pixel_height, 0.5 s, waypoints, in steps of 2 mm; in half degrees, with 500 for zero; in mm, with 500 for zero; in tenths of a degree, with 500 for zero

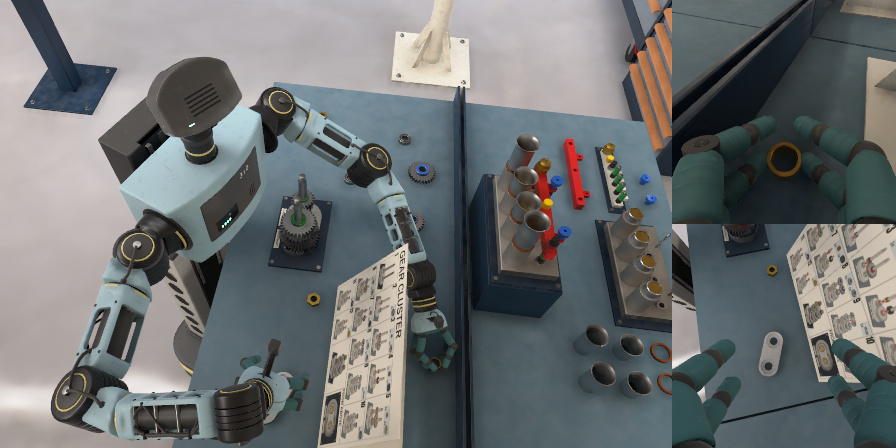R -79 948 284, 16 86 48, 95 0 -32, 79, tips 19 -48 131, 19 48 131, -19 48 131, -19 -48 131. L 287 1225 406, 22 50 -84, -97 0 -25, 13, tips 18 16 129, 19 -14 129, -19 -21 131, -19 21 131. Base. Camera 2113, 3 83 55, 100 -3 0

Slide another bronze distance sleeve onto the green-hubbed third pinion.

R276377582500500500501t500500500i500500500m500500500r500500500 L436358447499501500496t500499500i500503499m500510497r500490496 B500500500
